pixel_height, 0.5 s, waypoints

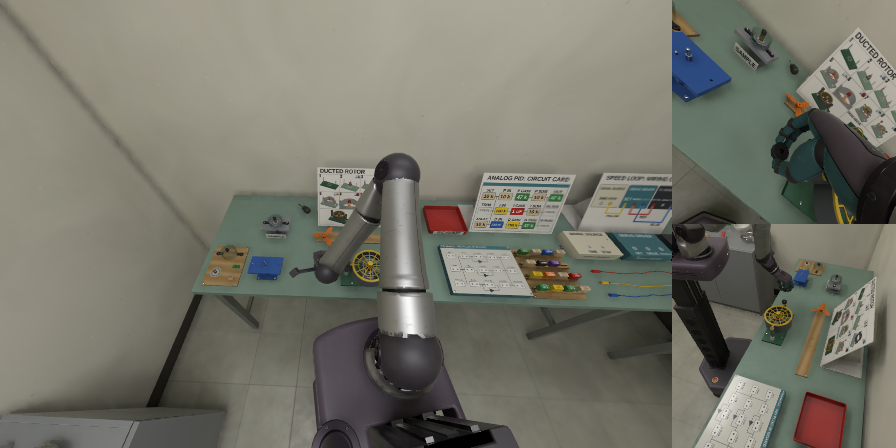R -66 832 415, -3 100 -1, -16 0 99, 21, tips 14 27 124, 24 64 125, 7 63 125, -10 43 56, -22 42 51. Base. Head -10 52. Camera 941, 0 79 61, 100 0 0

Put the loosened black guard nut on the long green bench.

R318279021500558497485t503517495i498491497m500492497r500500500l500500500 B500500500 E501499
